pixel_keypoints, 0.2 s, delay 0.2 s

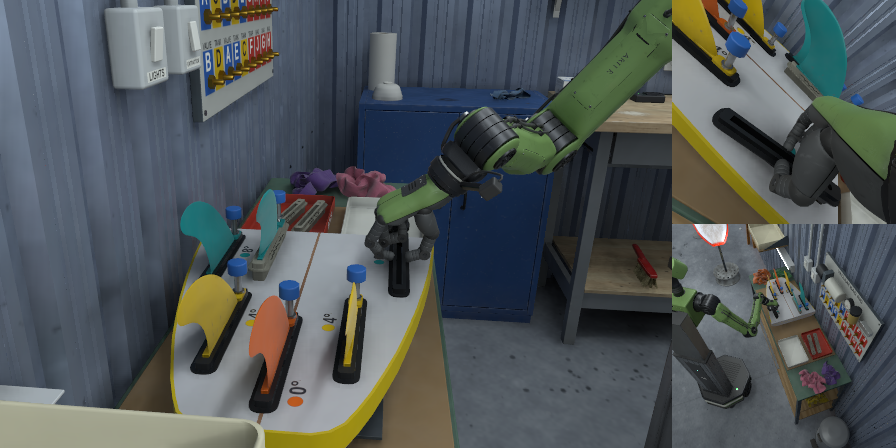R 94 56 895, -3 87 49, -100 -5 3, 6, tips 19 32 107, 18 60 108, 7 45 62, -11 43 56. Base. Camera 485, 1 -93 -36

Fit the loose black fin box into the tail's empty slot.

R568454505567562504554560503t500509495i502490494m500499501r500500500 B500500500
